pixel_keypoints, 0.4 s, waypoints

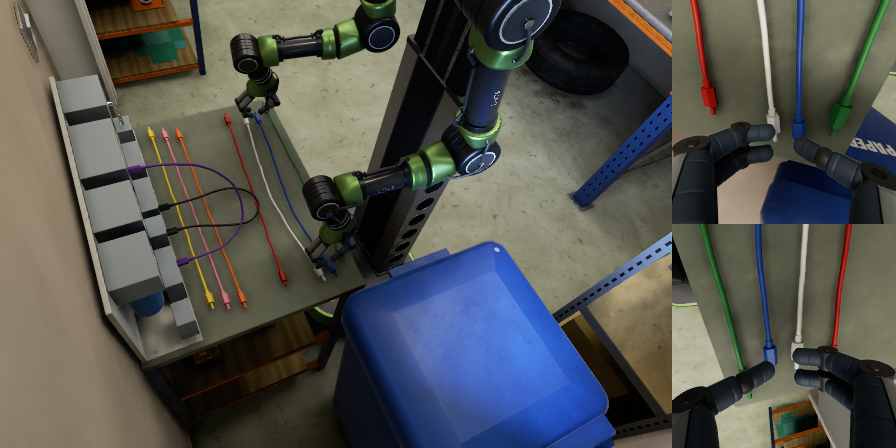R -243 -329 1409, -33 53 78, -85 19 -49, 17, tips 0 -17 129, 12 17 131, -12 17 130. L -23 96 1182, -24 73 64, 84 -17 51, 18, tips 0 18 130, 12 -17 131, -12 -17 130. Base. Camera 1084, 14 -52 -84

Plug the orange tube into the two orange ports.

R377295447372336452357336445t500499500i500500500m500500500 L449526433439579430428583429t500501500i500500501m500500500 B500500500
